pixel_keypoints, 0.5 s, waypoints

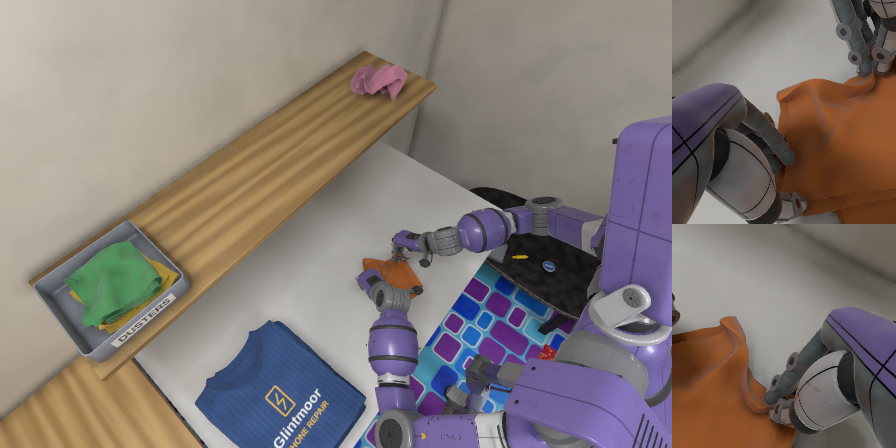R 198 109 1149, -12 62 77, -67 -63 40, 0, tips 13 40 124, 23 49 125, 3 50 126, -13 47 122. L 117 203 1102, 5 50 86, 46 76 -47, 26, tips 15 -26 125, 21 -67 125, 4 -67 125, -12 -68 122. Base. Camera 1826, 0 -56 -83

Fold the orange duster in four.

R570516500t504521492i496486494m501493496r500501500 L538575505539604506534590502t500500500i500500500m500500500r500500500 B500500500
